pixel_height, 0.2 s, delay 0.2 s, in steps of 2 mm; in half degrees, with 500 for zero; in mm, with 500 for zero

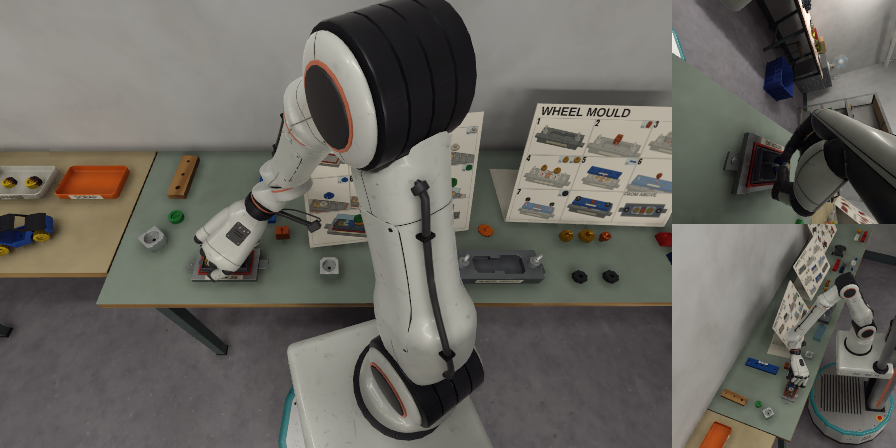R -265 705 369, -47 84 27, -49 0 -87, 0, tips 24 50 155, 26 79 157, 9 64 89, -15 61 80, -31 59 73. Camera 1523, 0 83 55, 100 0 0

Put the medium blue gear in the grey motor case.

R224257409500500500504t500497500i501503500m500500500r500500499l501499501
